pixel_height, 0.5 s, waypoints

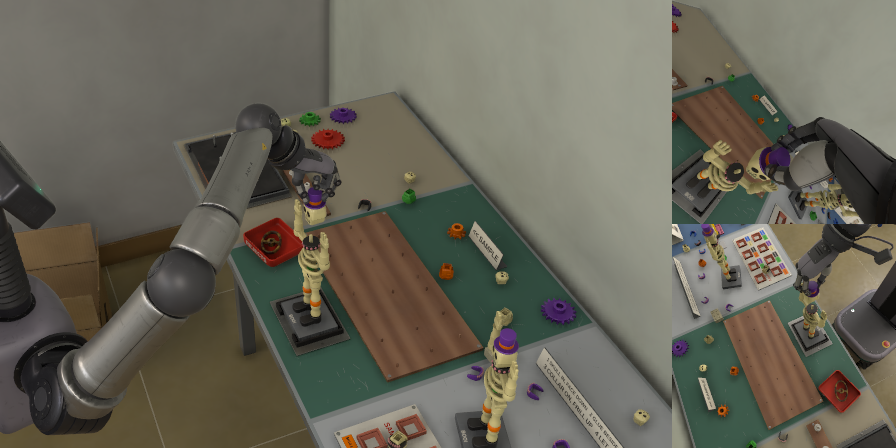R -28 940 1153, 0 100 0, 92 0 40, 16, tips 12 24 104, 20 52 106, 6 53 105, -8 36 47. Base. Camera 1245, 1 66 75, 100 -1 0

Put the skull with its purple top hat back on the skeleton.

R310207276500500500485t502519494i498491497m500492497r500500500 B500500500
